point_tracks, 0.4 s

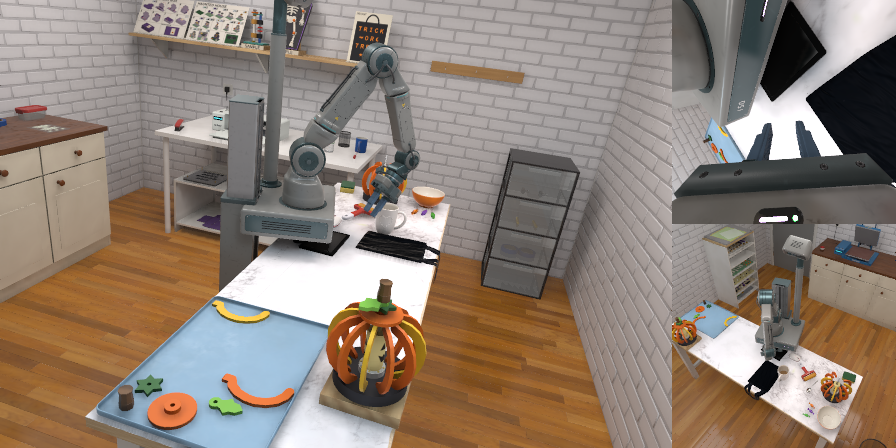R 121 -46 1704, -57 82 -3, 58 43 69, 33. Base. Camera 738, 11 -92 -38
0: (389.5, 181.7, 1.707)
1: (365.7, 206.3, 1.686)
2: (373.8, 213.2, 1.722)
base: (0.000, 0.000, 0.000)

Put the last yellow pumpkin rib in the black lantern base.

0: (390.8, 196.1, 1.607)
1: (362.4, 219.8, 1.595)
2: (369.8, 226.2, 1.635)
